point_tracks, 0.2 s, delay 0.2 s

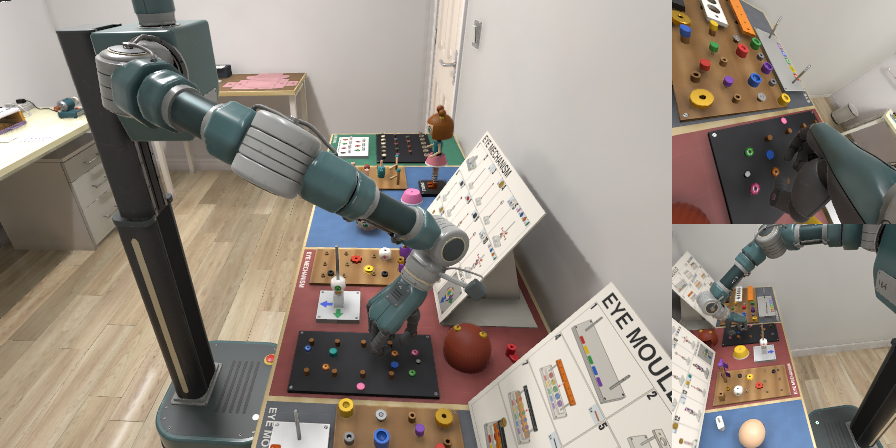R 107 228 768, 4 81 58, -85 34 -41, 9, tips 18 30 107, 18 64 108, 6 43 74, -10 40 66, -21 40 59. Base. Camera 615, -4 -85 -52
0: (395.7, 300.9, 0.698)
1: (399.2, 343.1, 0.774)
2: (386.7, 350.4, 0.762)
3: (0.018, 0.030, 0.107)
4: (0.018, 0.064, 0.108)
5: (0.006, 0.043, 0.074)
6: (-0.010, 0.040, 0.066)
7: (-0.021, 0.040, 0.059)
base: (0.000, 0.000, 0.000)

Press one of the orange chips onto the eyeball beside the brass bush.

0: (396.5, 298.8, 0.705)
1: (399.6, 344.6, 0.774)
2: (387.1, 351.4, 0.762)
3: (0.018, 0.030, 0.106)
4: (0.017, 0.064, 0.108)
6: (-0.010, 0.040, 0.065)
